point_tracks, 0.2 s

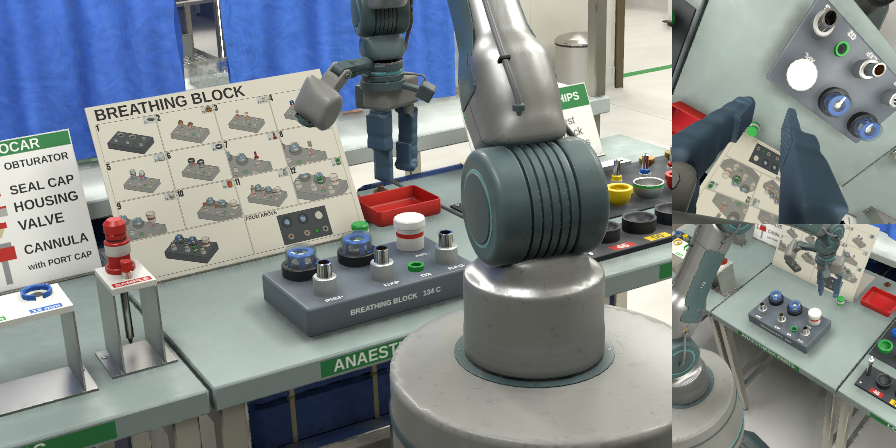R 78 -80 1730, 5 95 32, -69 26 -67, 37. Base. Camera 673, -6 -94 -34
0: (382.3, 94.8, 1.692)
1: (397.3, 166.9, 1.749)
2: (373.0, 175.5, 1.711)
base: (0.000, 0.000, 0.000)

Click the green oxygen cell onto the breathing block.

0: (363.0, 105.2, 1.744)
1: (378.6, 174.4, 1.803)
2: (354.7, 183.3, 1.765)
